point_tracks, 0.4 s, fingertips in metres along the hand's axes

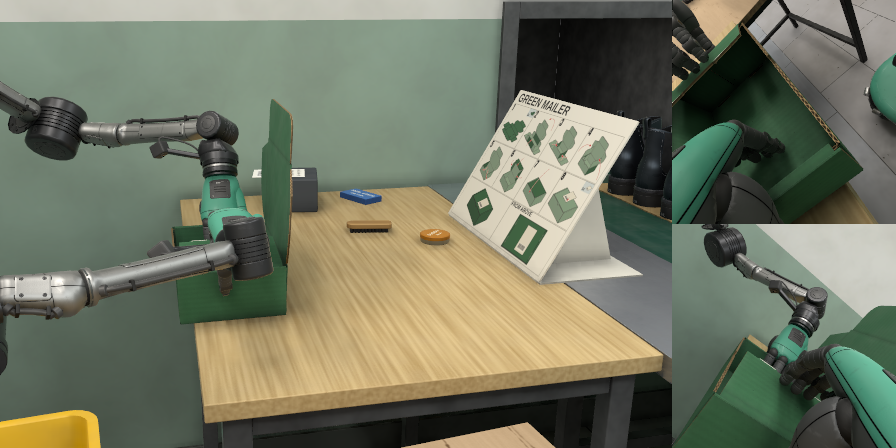R -166 57 1122, -15 58 80, -18 -81 55, 67, tips 15 6 125, 21 89 125, 4 88 125, -12 89 122, -27 89 109. L -207 56 1324, -1 91 41, -16 -41 90, 96, tips 15 12 123, 20 -101 126, 4 -106 125, -13 -107 121, -28 -104 102. Base. Camera 1211, 0 -96 -29
0: (223.9, 213.9, 1.025)
1: (224.1, 287.9, 1.097)
2: (218.3, 237.4, 1.146)
3 thumb: (0.015, 0.006, 0.125)
4 index: (0.021, 0.089, 0.125)
5 middle: (0.004, 0.088, 0.125)
6 ring: (-0.012, 0.089, 0.122)
7 little: (-0.027, 0.089, 0.109)
10: (211.2, 190.9, 1.275)
11: (214.3, 241.3, 1.376)
12: (215.5, 271.3, 1.272)
13 thumb: (0.015, 0.012, 0.123)
14 index: (0.020, -0.101, 0.126)
15 middle: (0.004, -0.106, 0.125)
16 ring: (-0.013, -0.107, 0.121)
17 little: (-0.028, -0.104, 0.102)
base: (0.000, 0.000, 0.000)

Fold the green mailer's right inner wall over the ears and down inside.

0: (222.8, 215.8, 1.049)
1: (224.9, 296.4, 1.104)
2: (218.9, 252.0, 1.163)
3 thumb: (0.015, 0.007, 0.125)
4 index: (0.021, 0.088, 0.125)
5 middle: (0.004, 0.089, 0.125)
6 ring: (-0.012, 0.086, 0.122)
7 little: (-0.027, 0.088, 0.109)
10: (211.9, 195.8, 1.277)
11: (214.3, 244.0, 1.381)
12: (215.6, 276.0, 1.278)
14 index: (0.021, -0.105, 0.124)
15 middle: (0.003, -0.102, 0.127)
16 ring: (-0.012, -0.106, 0.122)
